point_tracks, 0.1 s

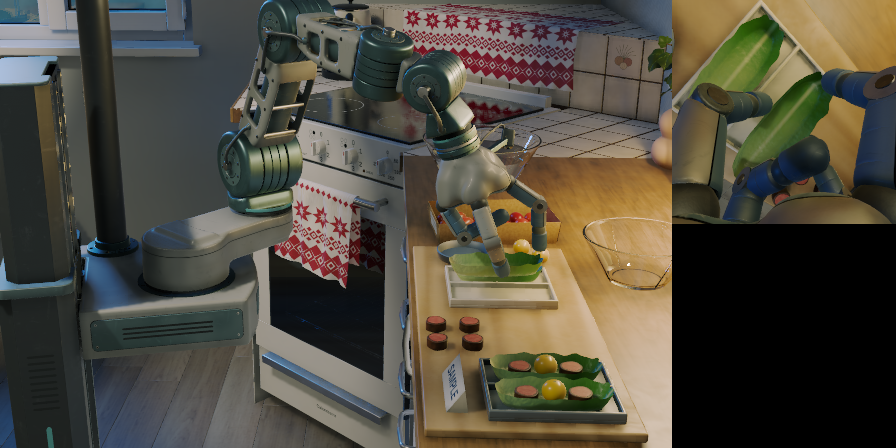R 226 42 1335, 37 88 29, -5 33 -94, 46, tips 0 -28 158, 58 0 157, 0 37 159, 23 0 98. Base. Camera 566, 0 -94 -33
0: (468.4, 176.3, 1.300)
1: (493.9, 244.9, 1.366)
2: (499.1, 262.1, 1.304)
3: (0.000, -0.028, 0.158)
4: (0.058, 0.000, 0.157)
5: (0.000, 0.037, 0.159)
6: (0.023, 0.000, 0.098)
base: (0.000, 0.000, 0.000)

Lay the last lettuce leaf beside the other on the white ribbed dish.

0: (475.4, 189.9, 1.305)
1: (500.6, 258.1, 1.369)
2: (505.7, 274.8, 1.311)
3: (0.000, -0.027, 0.158)
5: (0.000, 0.035, 0.158)
